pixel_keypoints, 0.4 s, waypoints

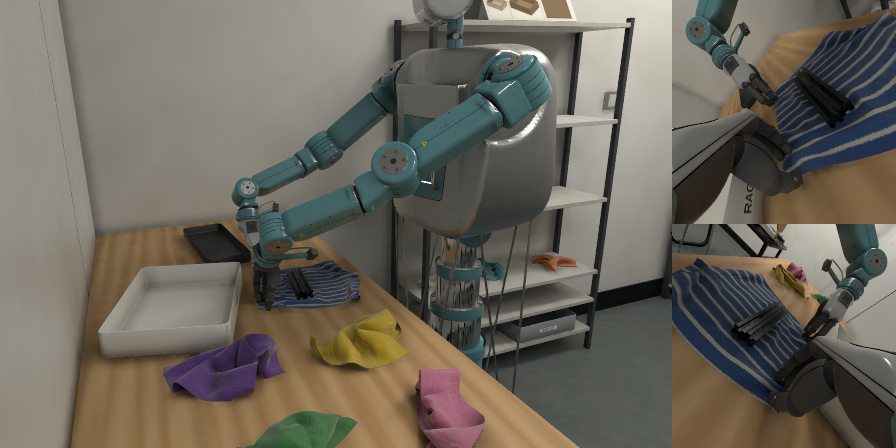R -208 127 1402, 1 96 28, 28 26 -92, 17, tips 15 31 124, 21 63 125, 4 63 125. L -164 180 1218, -6 96 26, 39 26 -88, 29, tips 15 -25 125, 21 -69 126, 4 -69 125. Base. Camera 532, -2 -96 -29

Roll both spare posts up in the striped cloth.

R421507500422568494424572505t501517495i500489497m500494498 L431542501431617512429613491t502475493i499518495m500510498 B500500500
